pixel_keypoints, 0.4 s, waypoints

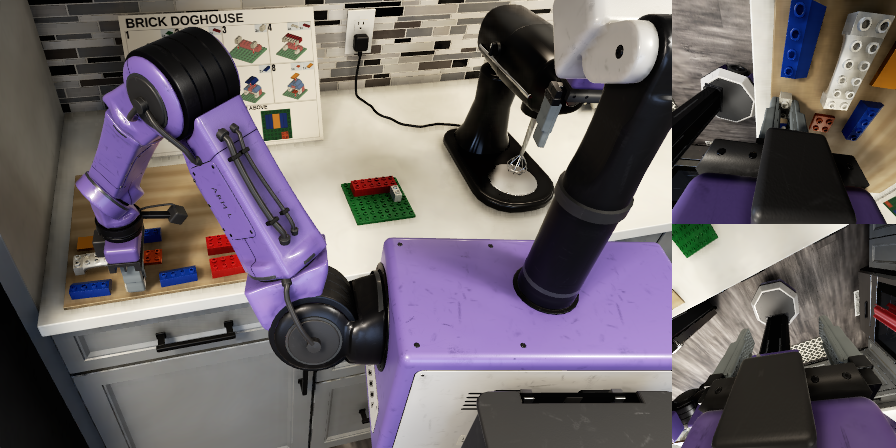R 360 -131 847, -7 72 69, 100 2 7, 94. L -347 97 974, -6 72 69, -19 -69 70, 14. Base. Camera 795, 7 -72 -69

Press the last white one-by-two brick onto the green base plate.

R767261500 L291485483305556480304568490 B500500499
